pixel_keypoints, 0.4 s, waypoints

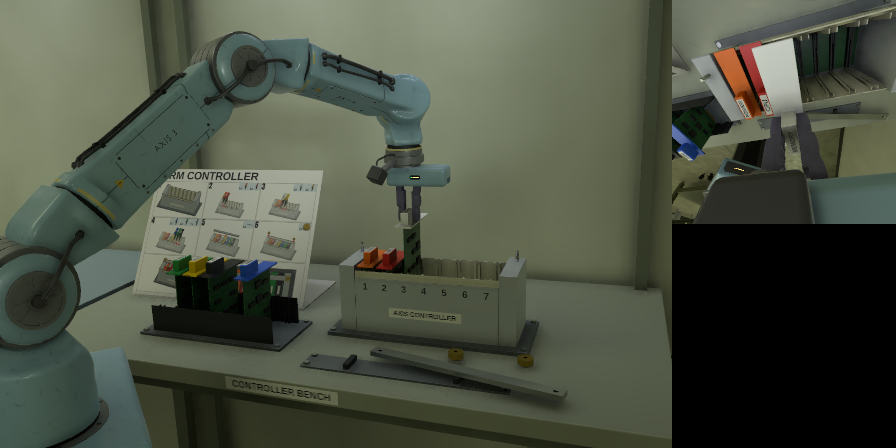R 124 -18 1211, 6 97 23, 92 4 -38, 13. Camera 482, -5 -97 -23

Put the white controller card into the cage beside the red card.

R567439513563537510574538515
